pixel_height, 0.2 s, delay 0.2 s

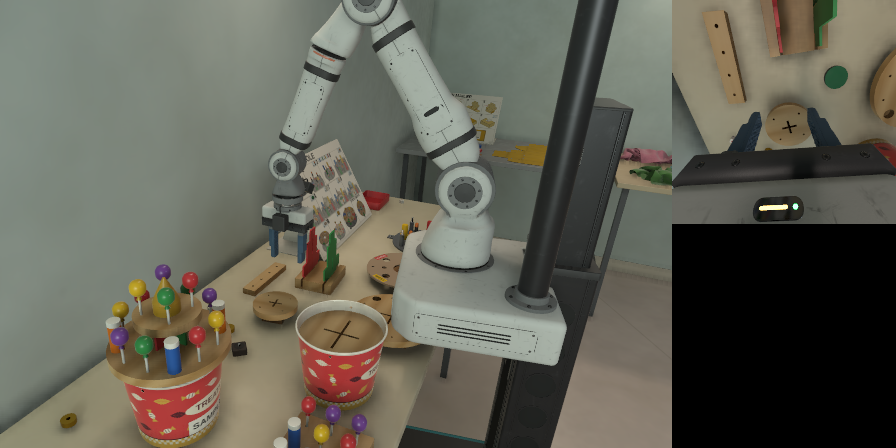R -95 510 1017, 0 100 0, 92 0 -39, 60. Base. Camera 642, 1 39 92, 100 -4 0

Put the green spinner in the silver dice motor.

R287253132500500500500 B448500500
